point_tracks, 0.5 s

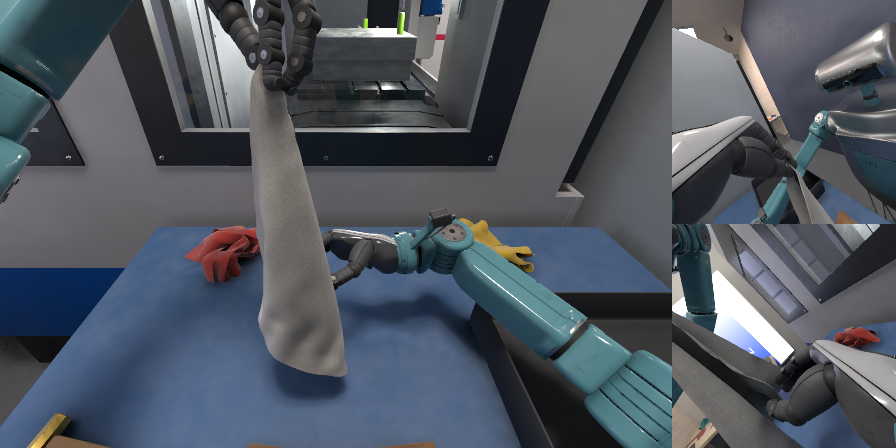R -36 72 423, -67 46 -59, -75 -39 54, 23, tips 15 27 124, 21 66 125, 4 65 125. L -49 -113 239, 25 96 11, -86 17 48, 0, tips 12 -46 124, 21 -50 126, 4 -53 126. Base. Head 0 36. Camera 468, 0 -81 -58
0: (363.0, 233.6, 0.493)
1: (320.1, 284.4, 0.411)
2: (297.6, 269.0, 0.435)
3: (0.015, 0.027, 0.124)
4: (0.021, 0.066, 0.125)
5: (0.004, 0.065, 0.125)
10: (225.1, -94.5, 0.226)
11: (261.3, 79.4, 0.243)
12: (281.4, 68.9, 0.234)
13: (0.012, -0.046, 0.124)
14: (0.021, -0.050, 0.126)
15: (0.004, -0.053, 0.126)
base: (0.000, 0.000, 0.000)
head: (-0.001, 0.621)

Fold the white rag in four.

0: (363.2, 233.5, 0.493)
1: (316.1, 281.5, 0.415)
2: (301.5, 271.5, 0.430)
3: (0.015, 0.034, 0.124)
4: (0.021, 0.057, 0.125)
5: (0.004, 0.056, 0.125)
10: (225.0, -94.6, 0.226)
11: (261.2, 79.3, 0.243)
12: (281.3, 68.8, 0.234)
13: (0.019, -0.078, 0.109)
14: (0.018, -0.029, 0.115)
15: (0.005, -0.041, 0.120)
